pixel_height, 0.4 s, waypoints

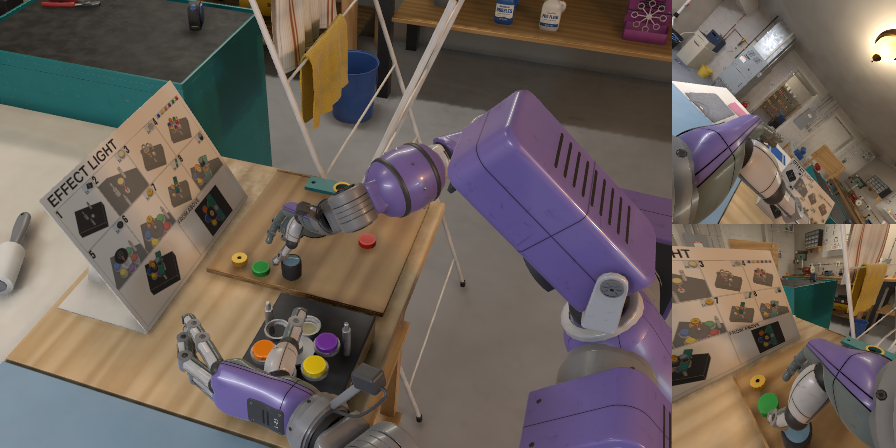R -124 926 1037, -55 82 -16, -27 0 96, 29, tips 15 16 124, 15 77 125, 6 44 74, -10 40 66. L -101 582 533, -16 8 98, 99 4 15, 96, tips 15 12 123, 21 -106 124, 4 -106 125, -13 -107 122. Base. Camera 986, 0 64 77, 100 1 0

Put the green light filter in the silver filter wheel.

R264261031500501500495t500505500i500495500m500500500r500500500 L244321404 B500500500
